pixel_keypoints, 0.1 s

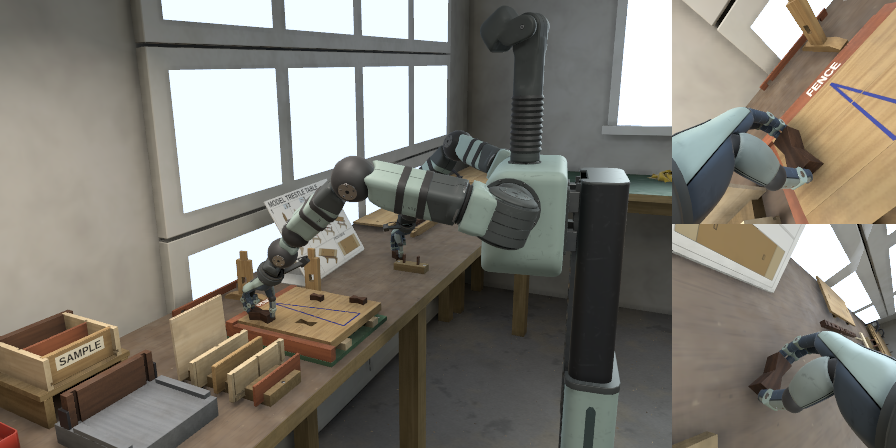R 219 102 2027, 4 97 26, -20 -24 95, 44, tips 12 12 104, 20 69 105, 5 69 105, -9 34 53. L -186 220 1437, 7 95 31, 85 10 -52, 52, tips 13 -8 104, 20 -73 106, 5 -72 106, -9 -36 46. Base. Camera 642, -4 -97 -25

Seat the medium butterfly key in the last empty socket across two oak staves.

R560492500562544504559538497t503532491i499482497m500484496r500500498 L420563501434633502416627496t502467493i500515499m500517496r500500500 B500500500
